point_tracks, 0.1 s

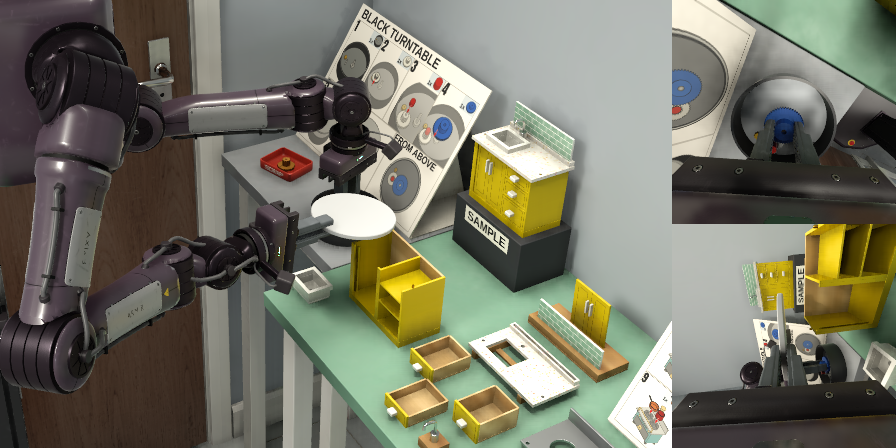R -20 3 1735, 75 -25 61, -12 86 50, 7. L 19 -35 2011, -3 83 56, -60 43 -67, 23. Base. Camera 1154, 3 -83 -56
0: (260.9, 245.5, 1.662)
1: (323.3, 217.6, 1.728)
2: (321.4, 232.5, 1.741)
10: (347.9, 145.8, 1.944)
11: (338.3, 208.7, 1.997)
12: (352.5, 198.8, 2.025)
base: (0.000, 0.000, 0.000)

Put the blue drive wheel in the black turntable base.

0: (260.9, 245.5, 1.662)
1: (323.1, 219.4, 1.730)
2: (321.7, 230.5, 1.740)
10: (347.9, 150.4, 1.948)
11: (336.1, 214.6, 1.997)
12: (354.6, 201.5, 2.034)
